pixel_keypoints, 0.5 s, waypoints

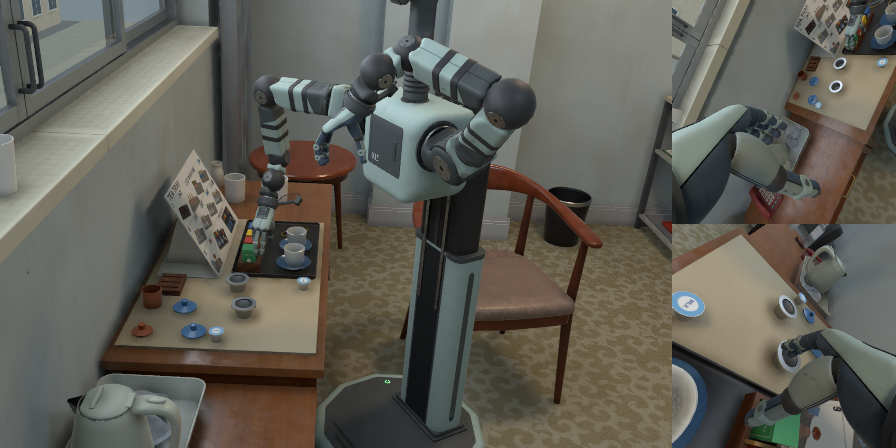R -215 66 2079, -4 90 43, -29 40 -87, 81, tips 12 -7 104, 20 86 105, 5 86 105, -8 34 55. L 16 -136 1428, 12 92 36, 93 3 -38, 70, tips 13 2 105, 17 -81 105, 3 -81 105, -11 -81 102. Base. Camera 1678, 4 -91 -42

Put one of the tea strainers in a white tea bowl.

R403509471406553471401576472t500500501i500500500m500500500r500500500 L500316500528401499486401501t500501500i500500500m500500500r500500500 B500500500
